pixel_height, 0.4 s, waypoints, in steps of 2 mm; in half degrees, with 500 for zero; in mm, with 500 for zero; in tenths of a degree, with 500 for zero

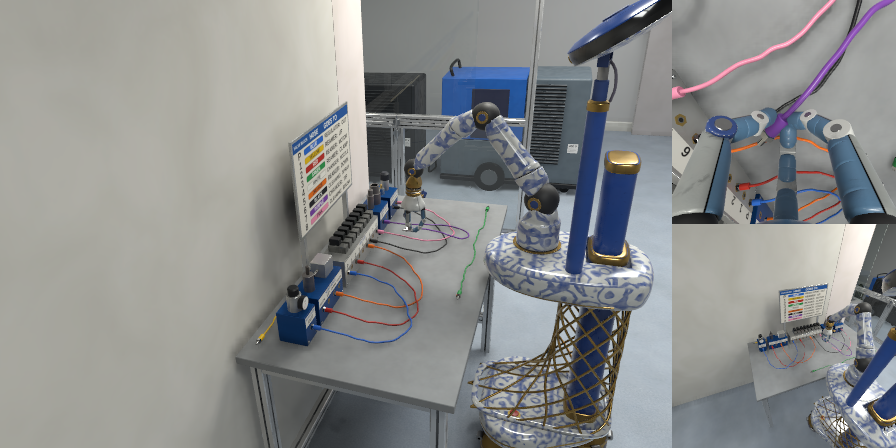R 233 1002 1904, -3 100 -2, 42 0 -91, 7, tips 0 -17 147, 8 7 145, -2 7 142. Base. Camera 1928, -3 45 89, 100 7 0

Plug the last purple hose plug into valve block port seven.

R402230456500536502525t500532478i466479467m525480474 B500500500
